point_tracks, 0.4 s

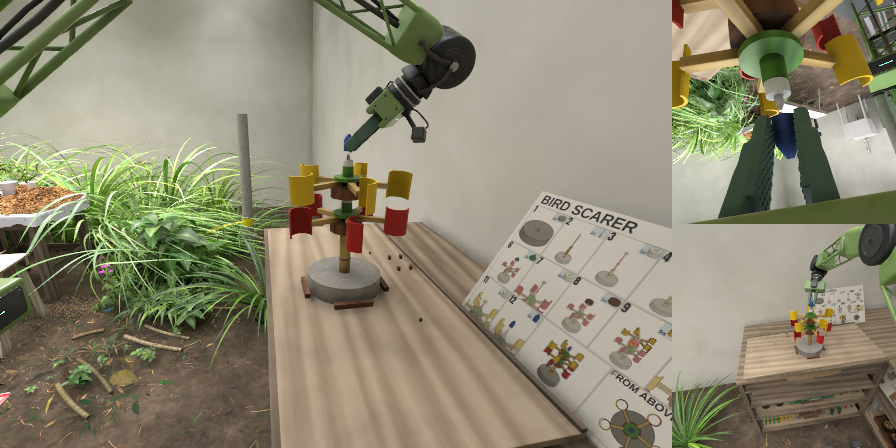R 25 -156 711, -69 59 43, -31 29 -90, 18. Base. Camera 413, 3 -95 -32
0: (390.6, 106.1, 0.659)
1: (349.6, 147.3, 0.728)
2: (344.5, 149.1, 0.693)
base: (0.000, 0.000, 0.000)

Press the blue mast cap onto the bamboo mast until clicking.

0: (389.7, 118.3, 0.667)
1: (348.0, 158.6, 0.727)
2: (345.4, 159.7, 0.709)
